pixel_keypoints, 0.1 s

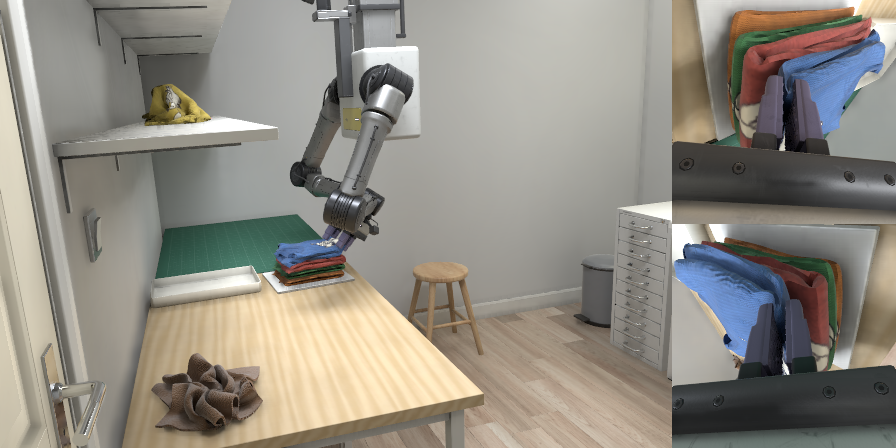R -26 48 1942, -55 83 -5, 75 53 40, 8. L 21 71 1823, -55 84 -5, -76 -52 -40, 7. Base. Camera 576, -6 -97 -22

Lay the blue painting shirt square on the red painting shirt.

R510476500488513499497522501 L526484500500522497512536503 B500500500
